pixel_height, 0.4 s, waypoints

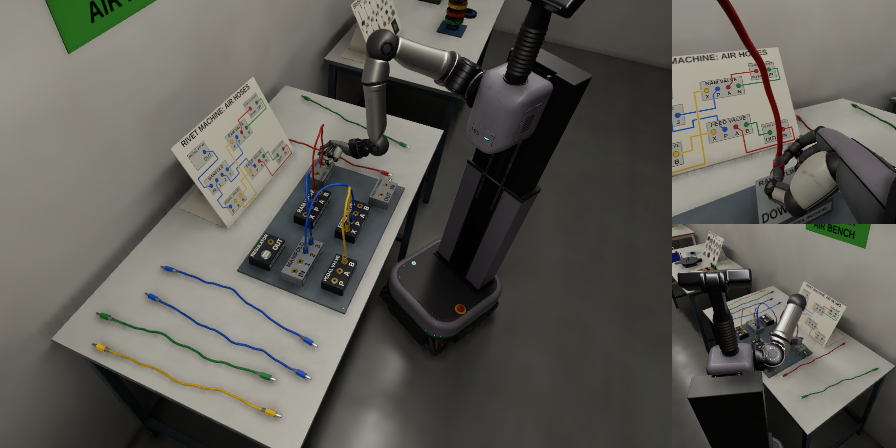R -10 1021 1157, -74 57 -36, -44 -1 90, 3, tips 17 28 91, 15 48 92, 5 38 52, -8 36 47. Base. Camera 1118, 3 76 65, 100 -4 0

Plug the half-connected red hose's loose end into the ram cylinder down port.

R316165077508500486498t501526480i507476479m500500500r500501500 B500500500
